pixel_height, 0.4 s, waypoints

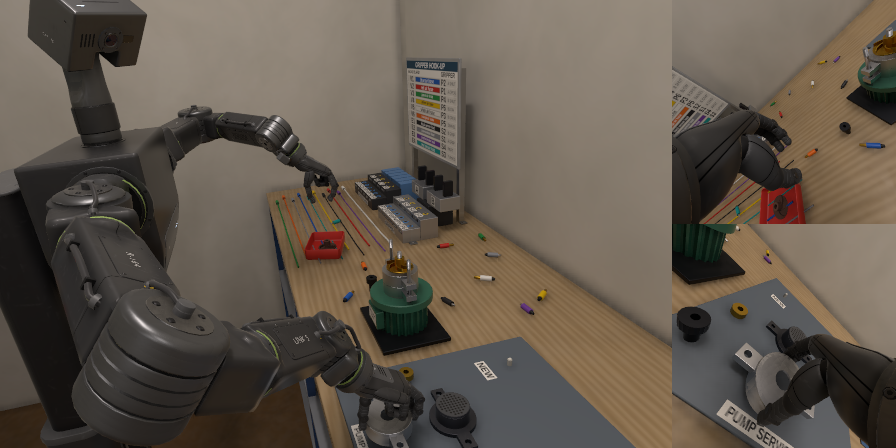R 31 557 548, 0 100 0, 97 0 23, 70, tips 12 -3 105, 20 80 106, 5 80 105, -8 35 50, -18 35 45. L -72 364 1100, 0 100 0, -98 0 -22, 32, tips 12 -17 104, 20 -61 105, 5 -62 105, -8 -34 56, -18 -33 50. Base. Camera 604, -3 37 93, 100 9 0

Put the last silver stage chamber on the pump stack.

R385379122500500500485t501523501i499486501m500489499r499501499l500500499 L320197240500500500500t500500500i500501500m500499500l499500500 B500500500
